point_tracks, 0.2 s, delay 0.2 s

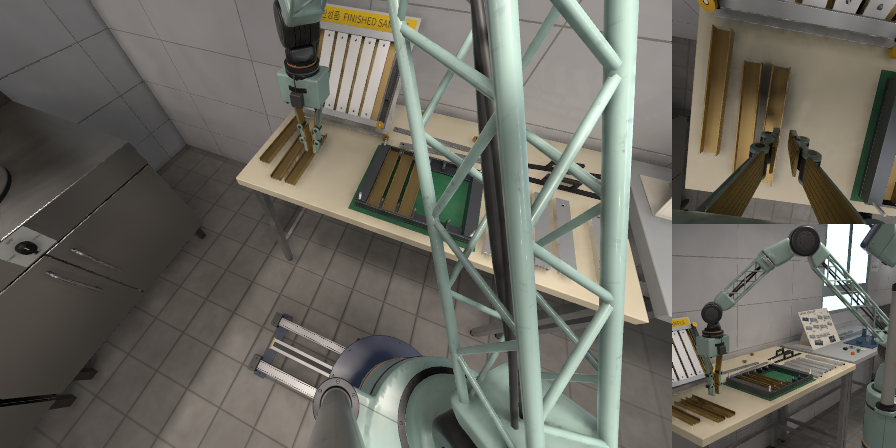R -84 -279 818, 1 52 85, 93 31 -20, 18. Base. Camera 634, 0 -51 -86
0: (307.0, 111.3, 0.716)
1: (306.0, 142.0, 0.822)
2: (315.9, 144.5, 0.814)
base: (0.000, 0.000, 0.000)

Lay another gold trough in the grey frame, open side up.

0: (305.7, 114.4, 0.727)
1: (304.4, 144.0, 0.833)
2: (314.2, 146.7, 0.826)
